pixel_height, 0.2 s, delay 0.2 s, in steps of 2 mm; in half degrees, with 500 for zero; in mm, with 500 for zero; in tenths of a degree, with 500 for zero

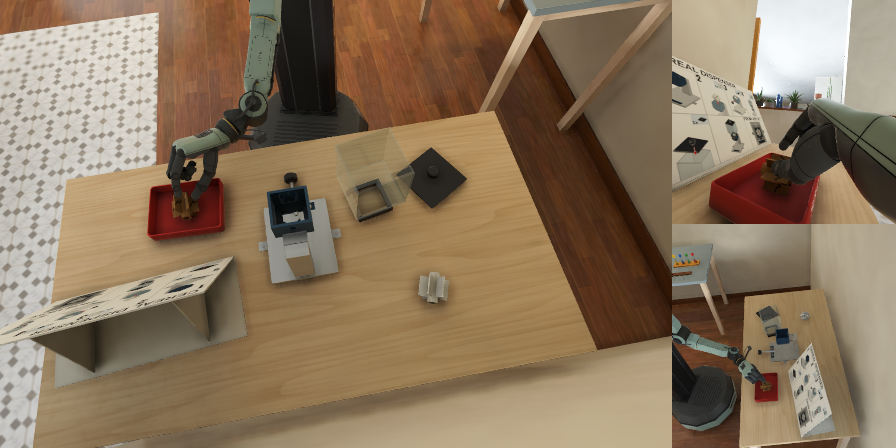R -376 781 420, -32 57 -76, -73 -66 -18, 10, tips 18 35 149, 21 75 150, 8 53 89, -13 48 80. Base. Camera 1679, -2 92 39, 100 3 0

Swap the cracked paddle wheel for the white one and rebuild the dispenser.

R169173492500500500514t502490500i499511500m500499501r500500500 B500500500
